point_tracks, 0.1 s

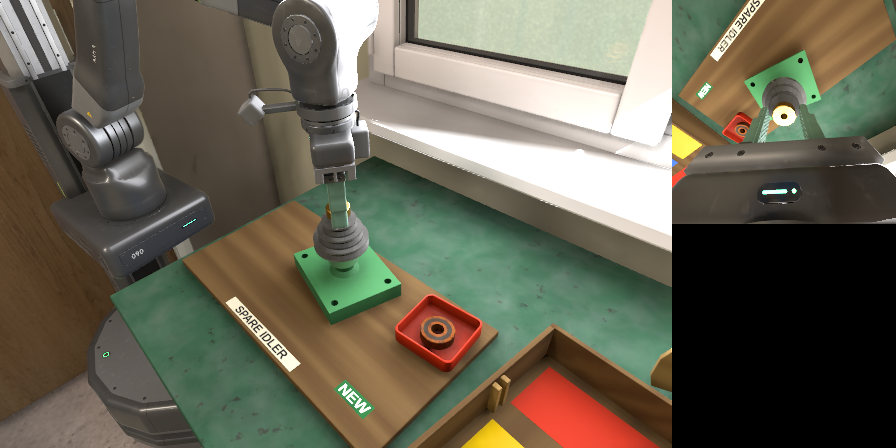R 2 -22 583, 9 79 61, -8 -60 80, 43. Camera 482, -9 -79 -60
0: (327.7, 122.7, 0.510)
1: (338.8, 220.2, 0.558)
2: (335.0, 193.3, 0.608)

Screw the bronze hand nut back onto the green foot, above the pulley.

0: (327.9, 122.4, 0.510)
1: (349.6, 217.1, 0.561)
2: (325.0, 195.7, 0.605)
